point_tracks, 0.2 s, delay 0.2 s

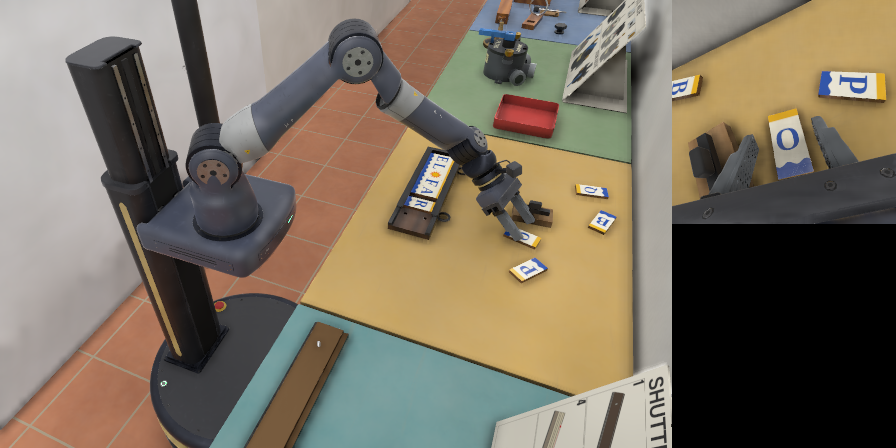R 421 5 1130, 59 80 12, -60 53 -60, 60. Base. Camera 795, -1 -75 -67
0: (492.1, 182.5, 1.116)
1: (528.1, 216.1, 1.154)
2: (514.8, 235.1, 1.106)
base: (0.000, 0.000, 0.000)

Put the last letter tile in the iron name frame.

0: (493.0, 188.3, 1.124)
1: (528.8, 221.5, 1.161)
2: (515.6, 240.6, 1.113)
